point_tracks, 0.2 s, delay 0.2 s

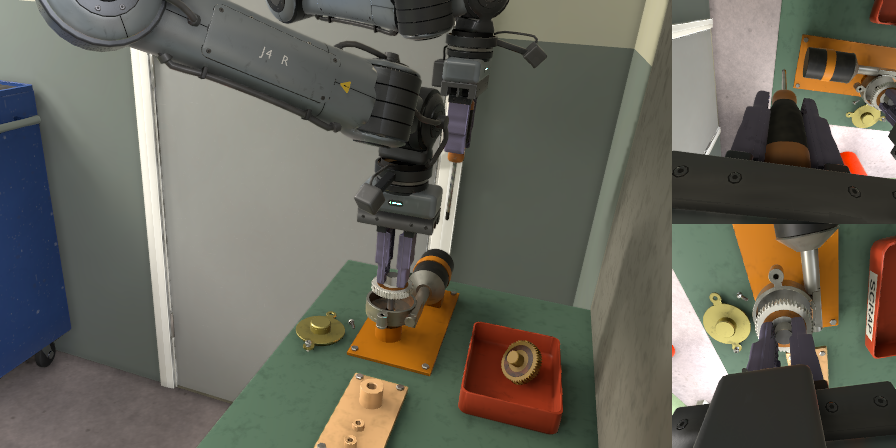R 75 65 764, -5 92 40, 94 18 -30, 15. L 181 -122 864, -4 91 40, -40 35 -85, 28. Base. Camera 461, 5 -92 -40
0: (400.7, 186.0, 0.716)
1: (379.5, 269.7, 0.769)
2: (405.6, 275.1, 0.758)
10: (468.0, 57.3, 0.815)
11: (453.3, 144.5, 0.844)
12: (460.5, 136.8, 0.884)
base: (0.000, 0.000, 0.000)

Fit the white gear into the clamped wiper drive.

0: (398.6, 205.6, 0.727)
1: (383.5, 288.1, 0.777)
2: (398.3, 291.3, 0.771)
10: (468.0, 57.0, 0.815)
11: (455.6, 141.9, 0.855)
12: (458.5, 138.8, 0.872)
